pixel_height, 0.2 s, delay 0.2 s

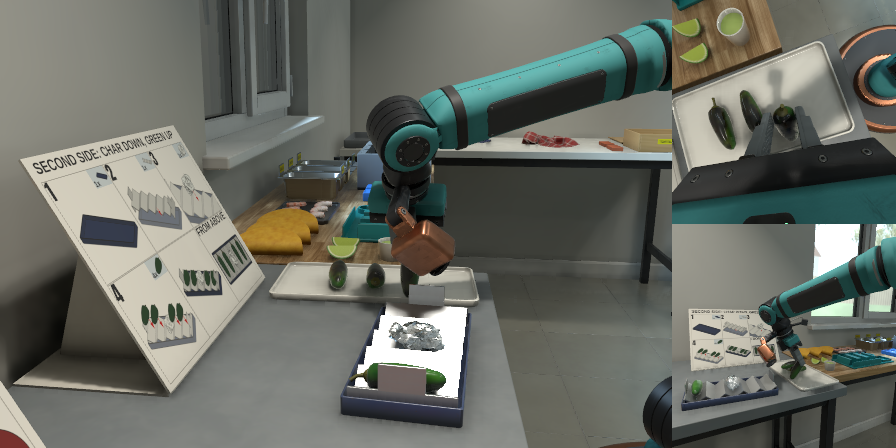R 119 283 1015, 13 87 48, 97 0 -26, 31. Camera 359, 0 23 97, 100 1 0

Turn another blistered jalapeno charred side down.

R408248083489500502498
